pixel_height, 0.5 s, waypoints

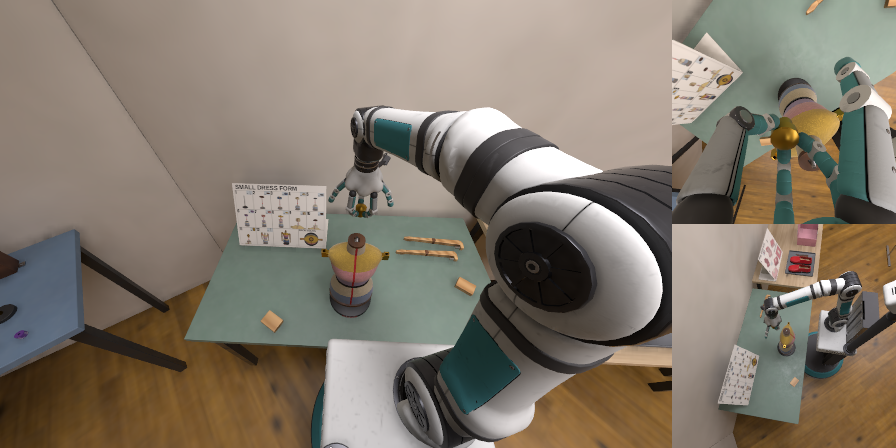R 74 472 472, 0 100 2, -10 2 -100, 28, tips 0 -22 146, 89 -29 145, 14 18 146, -13 17 146, -91 -30 145. Base. Camera 897, 0 76 66, 100 0 0

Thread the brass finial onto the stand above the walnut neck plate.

R358225449499479500485t500515492i500500500m491488493r509489493l500500500 B500500500
